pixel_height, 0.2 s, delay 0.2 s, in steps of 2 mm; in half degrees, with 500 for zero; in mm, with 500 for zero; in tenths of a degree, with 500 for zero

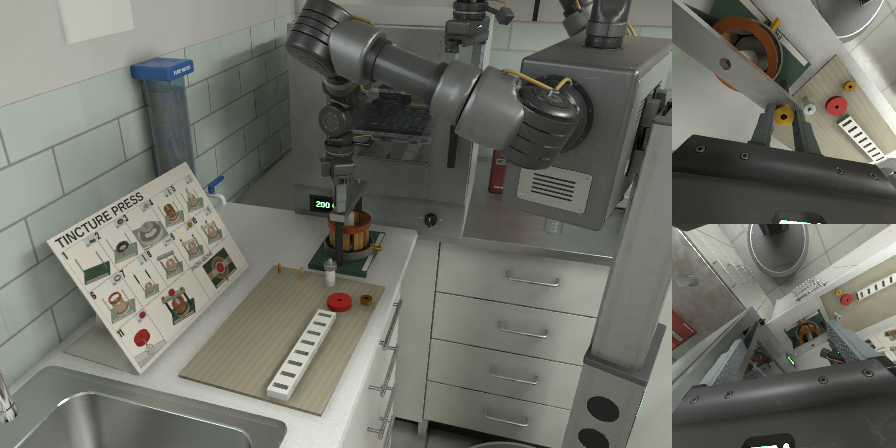R 270 264 1187, 0 100 0, -60 0 -80, 110. L 8 556 1180, 0 100 0, 19 0 -98, 25. Base. Camera 1650, 0 46 89, 100 0 0

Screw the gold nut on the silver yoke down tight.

R462077693 L339203547500537500515 B500500500
